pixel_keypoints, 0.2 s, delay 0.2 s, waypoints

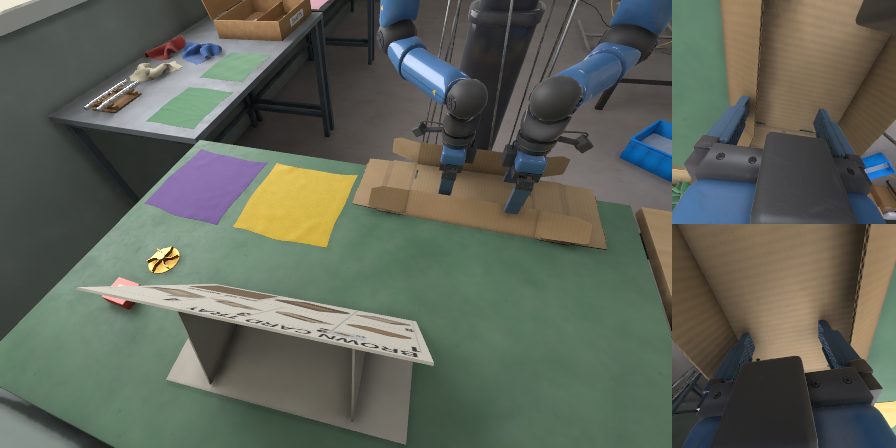R 280 -108 794, 9 63 77, -33 75 -57, 93. L 401 -72 714, 8 66 75, 32 -73 61, 94. Base. Camera 578, -9 -64 -76

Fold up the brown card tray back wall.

R616389512610418515604469518 L693388494673428496674479498 B500500500
